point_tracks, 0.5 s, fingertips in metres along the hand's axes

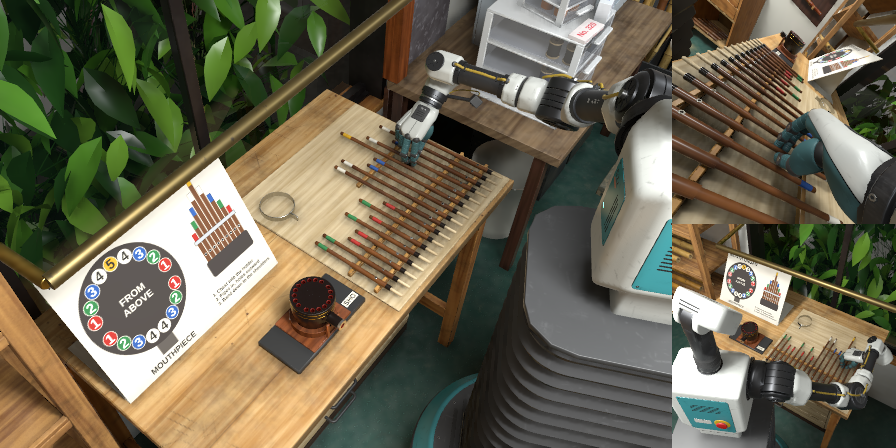R 194 -165 1593, -10 74 67, -61 48 -63, 4, tips 15 38 125, 24 56 126, 6 57 125, -10 41 58, -22 41 53. Base. Camera 1136, 0 -65 -76
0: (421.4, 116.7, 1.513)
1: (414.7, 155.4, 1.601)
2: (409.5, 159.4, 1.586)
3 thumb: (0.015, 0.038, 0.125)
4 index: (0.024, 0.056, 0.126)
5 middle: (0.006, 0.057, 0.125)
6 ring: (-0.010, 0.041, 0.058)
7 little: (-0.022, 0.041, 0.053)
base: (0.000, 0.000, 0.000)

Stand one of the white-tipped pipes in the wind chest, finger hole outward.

0: (420.3, 100.7, 1.462)
1: (409.7, 141.9, 1.547)
2: (405.9, 145.2, 1.533)
3 thumb: (0.017, 0.051, 0.120)
4 index: (0.022, 0.048, 0.123)
5 middle: (0.005, 0.052, 0.122)
6 ring: (-0.010, 0.042, 0.056)
7 little: (-0.022, 0.042, 0.051)
